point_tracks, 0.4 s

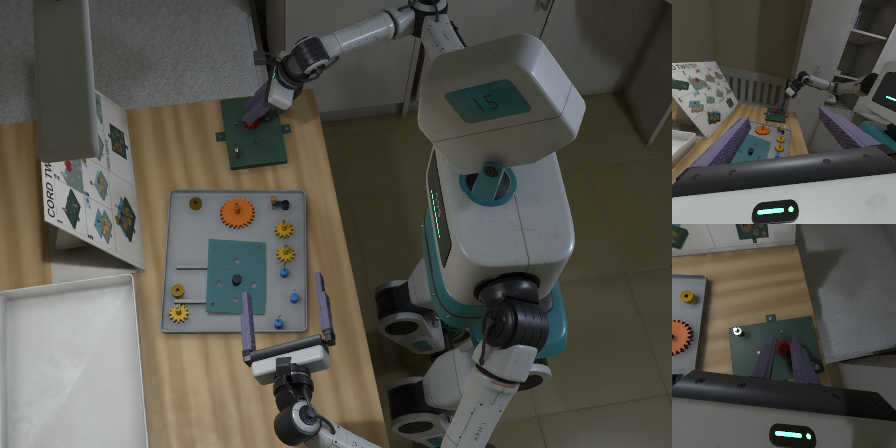R -194 -253 2146, -54 36 76, 12 -86 50, 26. L -96 120 1716, -12 -81 57, 95 -27 -18, 128. Base. Camera 1814, 5 -49 -87
0: (275.8, 86.0, 2.056)
1: (247.8, 119.3, 2.135)
2: (251.2, 103.0, 2.158)
10: (288.2, 348.2, 1.647)
11: (320.5, 278.8, 1.703)
12: (243.8, 299.8, 1.729)
base: (0.000, 0.000, 0.000)

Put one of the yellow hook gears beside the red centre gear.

0: (265.8, 101.8, 1.983)
1: (238.0, 138.4, 2.058)
2: (239.3, 121.1, 2.081)
10: (288.3, 348.3, 1.647)
11: (320.4, 278.8, 1.703)
12: (243.8, 299.9, 1.729)
